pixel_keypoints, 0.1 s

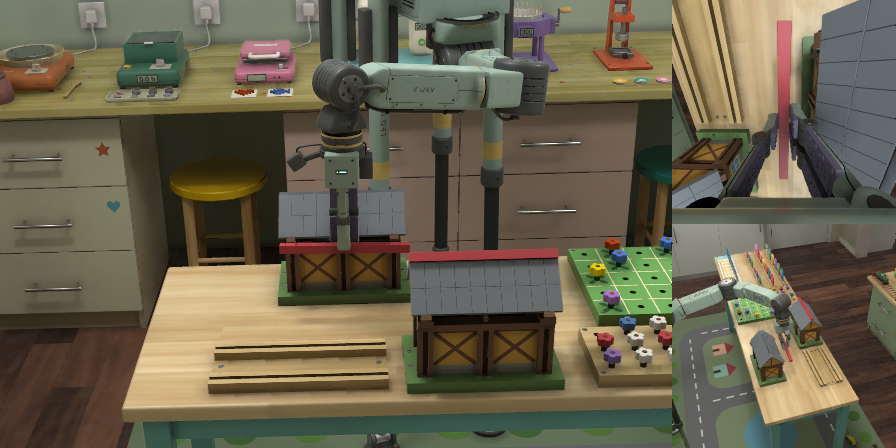R 13 20 1635, 2 94 35, 4 -35 93, 13. Base. Camera 831, -3 -91 -41

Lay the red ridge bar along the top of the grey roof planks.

R504380515506494508506489501 B500500500
